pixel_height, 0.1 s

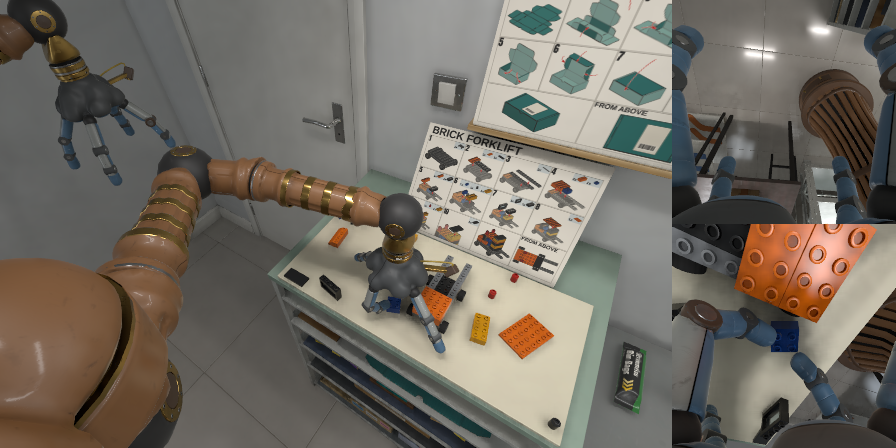R 75 711 429, 0 100 0, -85 0 -53, 29, tips 0 -24 163, 146 0 157, 0 24 163, -146 0 158. L -549 413 690, 0 100 0, 96 0 29, 195, tips 0 110 179, 110 0 179, 0 -110 179, -110 0 179. Base. Camera 748, -6 71 70, 100 9 0

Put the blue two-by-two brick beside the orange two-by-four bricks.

R393301033500500500501t500500500i500500501m500500500r500500500 L122151335 B500500500
